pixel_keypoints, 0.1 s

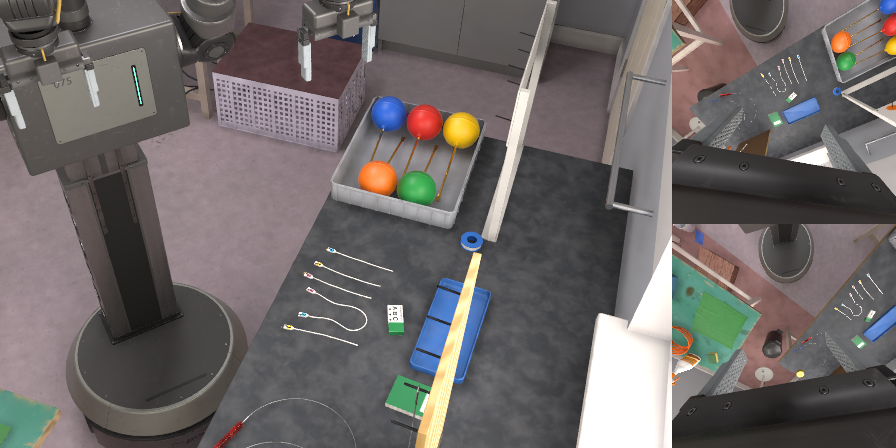R -453 -187 1274, -1 69 72, 87 -35 35, 110. L 2 -281 1367, -1 69 72, 87 -35 35, 110. Base. Camera 2234, 1 -69 -72

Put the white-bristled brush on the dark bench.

R205234499184347499263311499 L503168500534245500469275500 B519500533
